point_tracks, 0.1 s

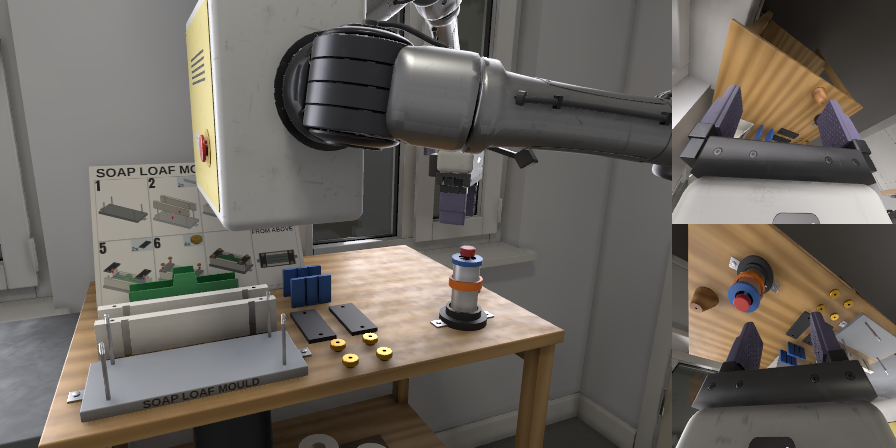R 198 -19 768, 0 97 24, -46 21 -86, 60. L 276 -180 1171, 0 97 24, 68 18 -71, 94. Base. Camera 387, 0 -97 -24
0: (461.6, 136.6, 0.739)
1: (462.1, 206.7, 0.802)
2: (450.6, 216.2, 0.733)
10: (448.9, 101.1, 1.142)
11: (466.1, 152.5, 1.131)
12: (427.2, 149.3, 1.212)
base: (0.000, 0.000, 0.000)

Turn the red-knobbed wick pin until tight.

done
